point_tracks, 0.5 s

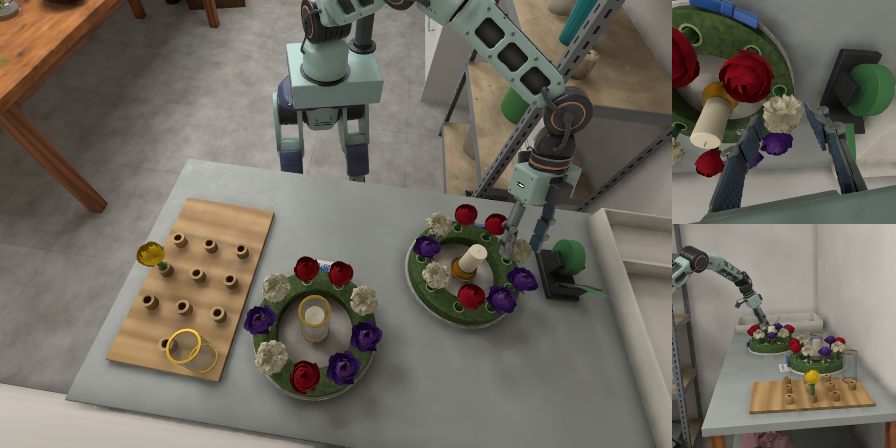R 393 45 700, 6 83 56, 97 -18 17, 60. Base. Camera 716, 4 -53 -85
0: (537.1, 194.8, 0.632)
1: (504.2, 247.9, 0.693)
2: (537.1, 240.7, 0.706)
base: (0.000, 0.000, 0.000)

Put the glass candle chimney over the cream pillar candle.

0: (533.2, 182.7, 0.582)
1: (498.0, 241.1, 0.643)
2: (533.7, 233.7, 0.656)
